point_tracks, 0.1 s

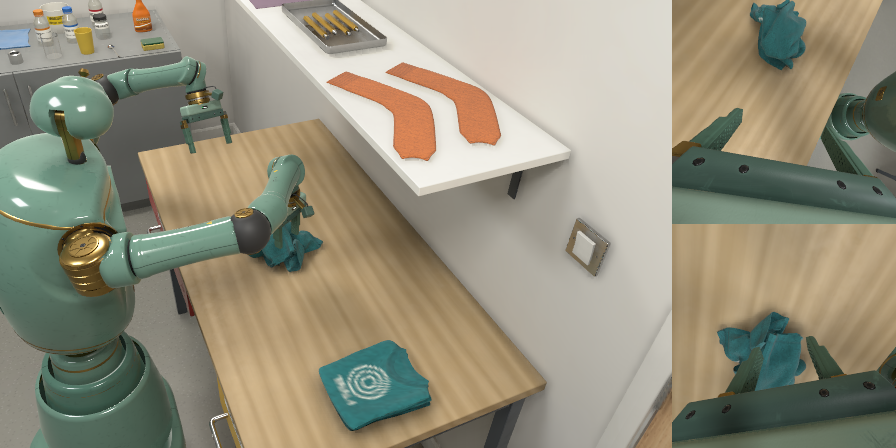R -131 34 1602, -4 78 62, -56 49 -66, 61. L -366 -233 1753, 22 95 23, -75 31 -58, 110. Base. Camera 1142, 3 -78 -62
0: (285.6, 199.4, 1.528)
1: (295.2, 228.1, 1.629)
2: (276.4, 243.5, 1.575)
10: (198.7, 102.5, 1.725)
11: (190.0, 148.7, 1.715)
12: (228.8, 138.2, 1.790)
base: (0.000, 0.000, 0.000)

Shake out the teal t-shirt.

0: (287.0, 197.4, 1.544)
1: (298.7, 227.4, 1.640)
2: (276.4, 239.5, 1.596)
10: (195.0, 96.6, 1.743)
11: (183.9, 141.6, 1.730)
12: (225.4, 133.2, 1.794)
